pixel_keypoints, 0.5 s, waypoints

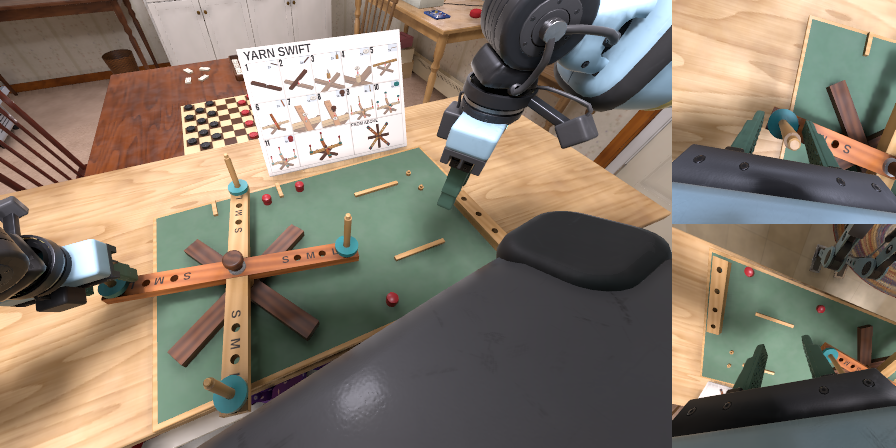R 173 -53 404, 0 63 78, -57 64 -51, 49. L -362 91 438, -13 31 94, 93 -29 23, 54. Base. Head -30 51. Camera 1311, 0 -62 -78

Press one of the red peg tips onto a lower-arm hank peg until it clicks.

R596311589581408561578441572 L149513311 B500500500 E503499
